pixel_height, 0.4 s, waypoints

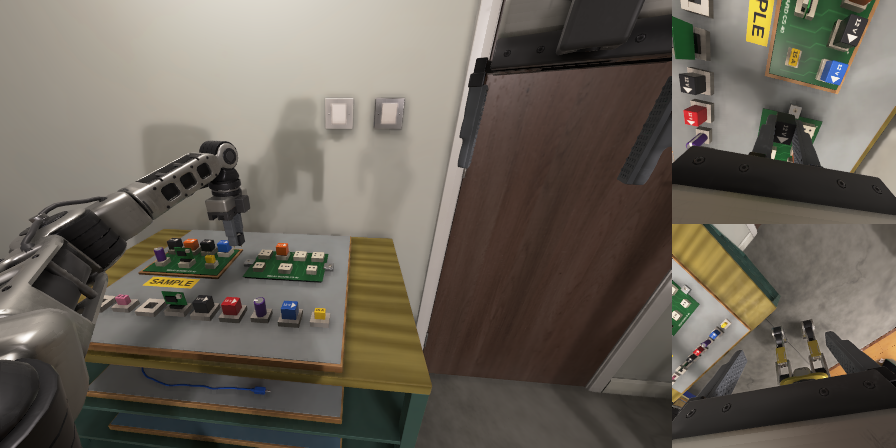R 187 36 219, 0 100 0, 83 0 -55, 110. L -259 286 535, 1 100 -1, 8 1 100, 23. Base. Camera 404, 0 42 91, 100 0 0

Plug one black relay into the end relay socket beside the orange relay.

R539160368500500500500 L261237091501500500477
